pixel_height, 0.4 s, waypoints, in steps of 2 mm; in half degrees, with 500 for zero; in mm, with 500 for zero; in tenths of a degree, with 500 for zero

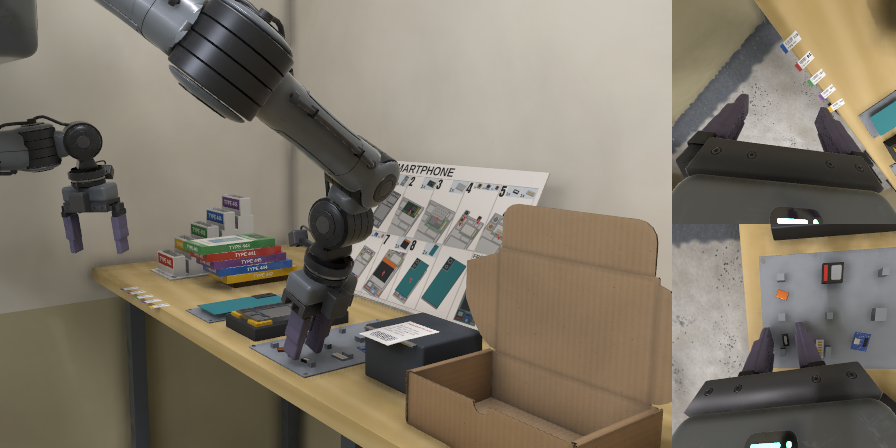R -47 332 1000, -26 93 27, 72 0 69, 32. L -464 252 1365, 8 99 10, 96 -5 -29, 94. Base. Camera 1180, 0 15 99, 100 0 0

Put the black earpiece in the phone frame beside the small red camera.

R303348421500502500500 L098245464 B500500500
